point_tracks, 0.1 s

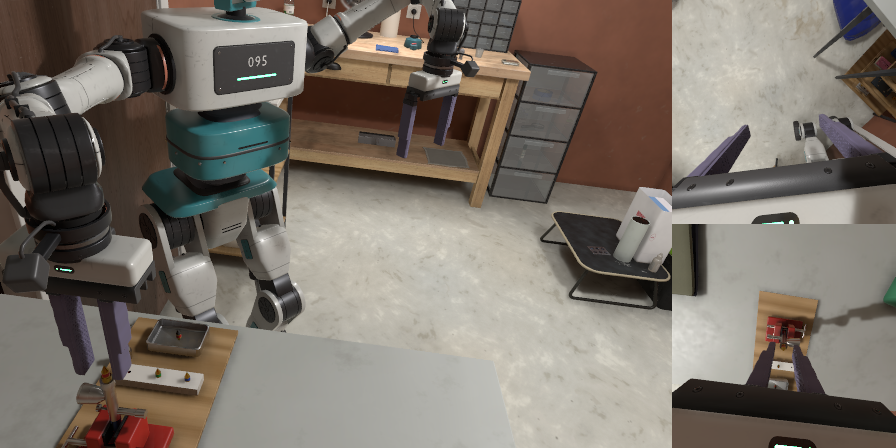R -265 157 543, -10 84 53, -99 -13 2, 32. L 196 -180 1094, -10 85 52, -72 30 -62, 128. Camera 629, 10 -85 -52
0: (83.0, 278.8, 0.480)
1: (124.1, 364.5, 0.543)
2: (79.0, 358.4, 0.544)
10: (431.6, 92.4, 1.031)
11: (400.1, 150.9, 1.048)
12: (439.6, 138.1, 1.140)

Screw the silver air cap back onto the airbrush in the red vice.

0: (89.0, 253.4, 0.487)
1: (128.9, 341.1, 0.549)
2: (84.3, 335.1, 0.550)
10: (431.6, 92.3, 1.032)
11: (400.1, 150.8, 1.048)
12: (439.6, 138.0, 1.141)
